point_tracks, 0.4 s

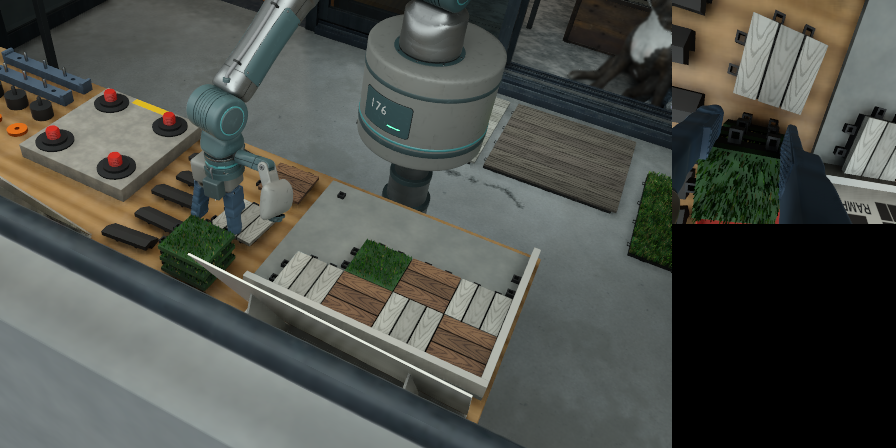R -195 5 1211, -1 75 66, 87 32 -36, 66. Base. Camera 919, 8 -72 -68
0: (224.7, 174.6, 1.132)
1: (213.0, 218.3, 1.227)
2: (250.5, 233.3, 1.195)
base: (0.000, 0.000, 0.000)

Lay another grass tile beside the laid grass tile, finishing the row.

0: (223.5, 177.0, 1.136)
1: (211.8, 220.4, 1.230)
2: (249.1, 235.4, 1.199)
